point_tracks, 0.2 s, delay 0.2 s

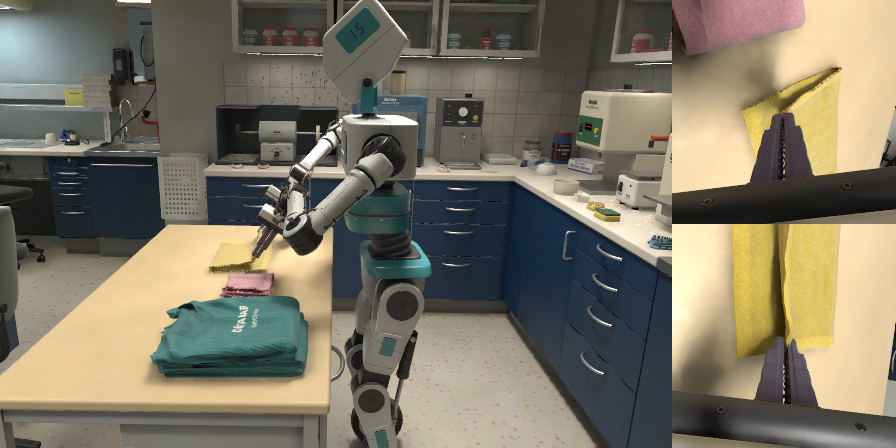R -280 27 2088, -55 83 3, -83 -55 -6, 3. L -261 95 1833, -54 72 43, -84 -52 -17, 3. Base. Camera 1442, 2 -96 -26
0: (278.2, 203.5, 2.085)
1: (263.4, 231.8, 2.089)
2: (258.2, 228.4, 2.087)
10: (273.8, 225.6, 1.781)
11: (253.1, 250.0, 1.831)
12: (259.1, 253.6, 1.835)
base: (0.000, 0.000, 0.000)

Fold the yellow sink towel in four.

0: (283.1, 210.3, 2.093)
1: (266.9, 237.7, 2.096)
2: (262.6, 234.6, 2.095)
10: (280.2, 233.8, 1.790)
11: (258.8, 257.4, 1.839)
12: (263.9, 260.6, 1.843)
